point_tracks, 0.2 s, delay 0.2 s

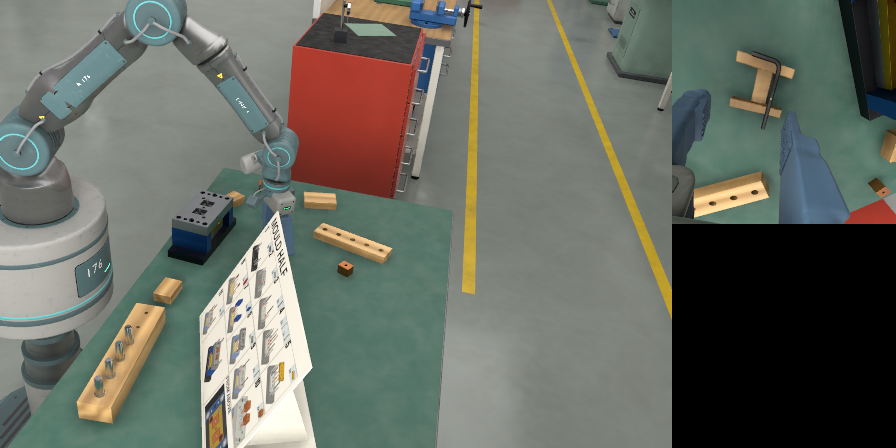R -163 26 1582, -16 78 60, -52 -59 62, 81. Base. Camera 924, 11 -84 -53
0: (273.9, 194.1, 1.509)
1: (278.2, 246.1, 1.550)
2: (259.5, 221.4, 1.613)
base: (0.000, 0.000, 0.000)

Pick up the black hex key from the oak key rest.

0: (273.4, 197.2, 1.513)
1: (277.8, 249.1, 1.554)
2: (259.4, 224.4, 1.617)
